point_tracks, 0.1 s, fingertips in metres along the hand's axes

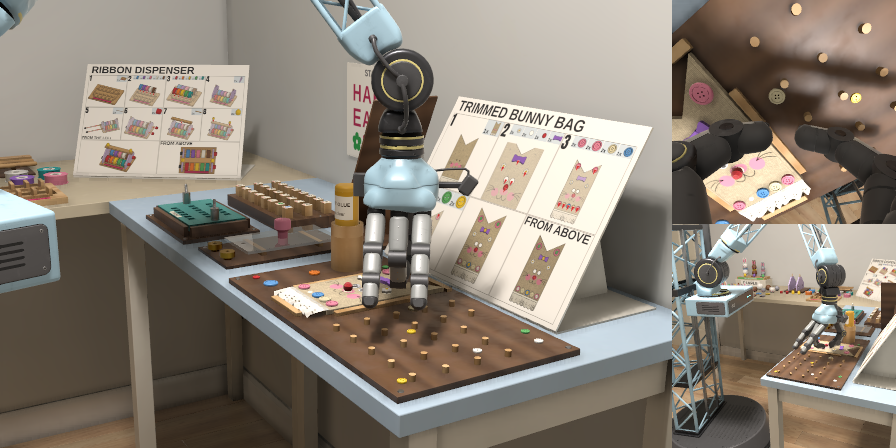R 89 80 1202, 1 98 20, -14 20 -97, 18, tips 0 -22 158, 30 124 157, 0 19 160, -30 124 157. Base. Camera 426, 0 -97 -26
0: (400.2, 195.7, 1.177)
1: (400.3, 277.4, 1.220)
2: (398.6, 284.8, 1.183)
3 thumb: (0.000, -0.022, 0.158)
4 index: (0.030, 0.124, 0.157)
5 middle: (0.000, 0.019, 0.160)
6 ring: (-0.030, 0.124, 0.157)
base: (0.000, 0.000, 0.000)

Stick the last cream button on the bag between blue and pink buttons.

0: (409.9, 196.9, 1.175)
1: (414.0, 279.1, 1.216)
2: (401.2, 285.5, 1.185)
3 thumb: (0.000, -0.022, 0.157)
6 ring: (-0.030, 0.124, 0.158)
